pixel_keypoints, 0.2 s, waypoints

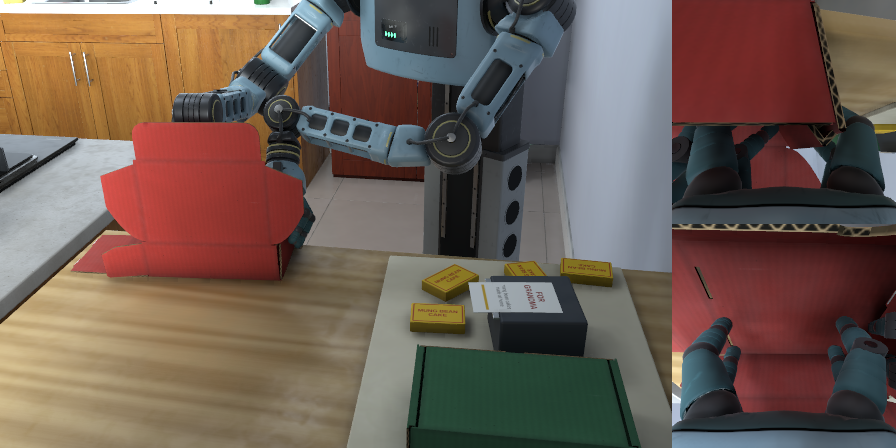R -227 28 1276, 1 97 25, 99 1 -10, 108, tips 19 -62 131, 19 62 132, -19 61 132, -19 -61 132. L -98 25 1261, -3 97 -24, 99 0 -12, 43, tips 18 31 131, 19 -28 132, -19 -13 132, -19 27 131. Base. Camera 616, -3 -90 -44

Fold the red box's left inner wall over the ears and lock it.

R361407487333512490407506485t500499500i500501499m500502499r500498499 L448425503461523501428523500t500500500i500502499m500504500r500499499 B500500500
